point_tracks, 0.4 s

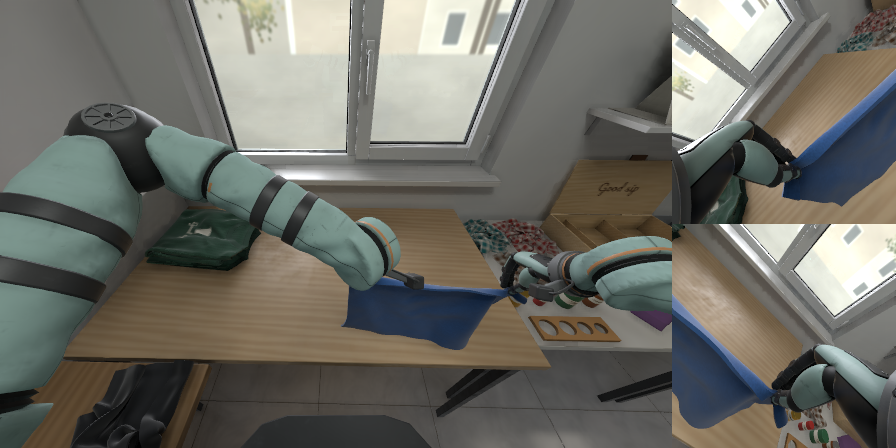R 344 125 447, -1 75 66, 11 -66 74, 0, tips 8 32 105, 17 45 105, 4 46 106. L 55 106 469, 0 76 65, -9 65 -75, 0, tips 15 -31 105, 18 -44 106, 4 -42 104. Base. Head 0 40. Camera 1531, 0 -75 -66
0: (545.4, 244.4, 0.368)
1: (509.9, 290.0, 0.440)
2: (505.2, 281.2, 0.455)
3: (0.008, 0.032, 0.105)
4: (0.017, 0.045, 0.105)
5: (0.004, 0.046, 0.106)
10: (366.7, 232.0, 0.391)
11: (361.2, 277.8, 0.462)
12: (361.2, 269.9, 0.477)
13: (0.015, -0.031, 0.105)
14: (0.018, -0.044, 0.106)
15: (0.004, -0.042, 0.104)
base: (0.000, 0.000, 0.000)
head: (-0.001, 0.700)

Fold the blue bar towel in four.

0: (564.0, 249.3, 0.362)
1: (525.7, 295.2, 0.433)
2: (520.6, 286.3, 0.448)
3: (0.015, 0.052, 0.097)
4: (0.017, 0.033, 0.100)
5: (0.004, 0.038, 0.102)
10: (380.7, 234.7, 0.387)
11: (372.9, 280.4, 0.458)
12: (372.7, 272.4, 0.473)
13: (0.015, -0.052, 0.097)
14: (0.016, -0.028, 0.099)
15: (0.004, -0.040, 0.102)
